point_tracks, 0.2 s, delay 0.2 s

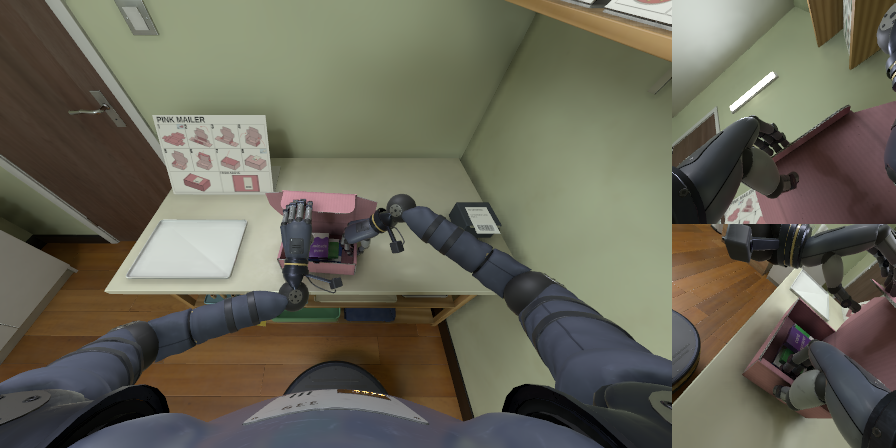R 59 90 713, -1 62 79, -100 -3 1, 4, tips 15 36 125, 21 55 126, 4 55 125, -12 54 122, -27 54 109. L -76 -32 622, 5 -63 77, -2 77 64, 37, tips 15 -20 124, 21 -72 125, 4 -71 125, -13 -75 122, -27 -77 109. Base. Head 0 52. Camera 1449, 0 -62 -79
0: (356.7, 228.6, 0.619)
1: (357.3, 251.2, 0.713)
2: (349.8, 251.0, 0.714)
3: (0.015, 0.036, 0.125)
4: (0.021, 0.055, 0.126)
5: (0.004, 0.055, 0.125)
6: (-0.012, 0.054, 0.122)
7: (-0.027, 0.054, 0.109)
10: (300.4, 241.6, 0.529)
11: (308.1, 219.5, 0.640)
12: (306.9, 202.8, 0.603)
13: (0.015, -0.020, 0.124)
14: (0.021, -0.072, 0.125)
15: (0.004, -0.071, 0.125)
16: (-0.013, -0.075, 0.122)
17: (-0.027, -0.077, 0.109)
base: (0.000, 0.000, 0.000)
head: (-0.001, 0.907)

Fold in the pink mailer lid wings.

0: (356.6, 229.4, 0.623)
1: (356.6, 251.9, 0.717)
2: (350.4, 251.7, 0.717)
3: (0.015, 0.065, 0.112)
4: (0.020, 0.040, 0.119)
5: (0.004, 0.051, 0.124)
6: (-0.012, 0.049, 0.119)
7: (-0.027, 0.053, 0.109)
10: (298.3, 238.5, 0.502)
11: (307.0, 218.5, 0.616)
12: (305.4, 198.6, 0.578)
13: (0.015, -0.018, 0.124)
14: (0.021, -0.076, 0.125)
15: (0.004, -0.076, 0.125)
16: (-0.013, -0.077, 0.122)
17: (-0.027, -0.079, 0.109)
head: (-0.003, 0.907)
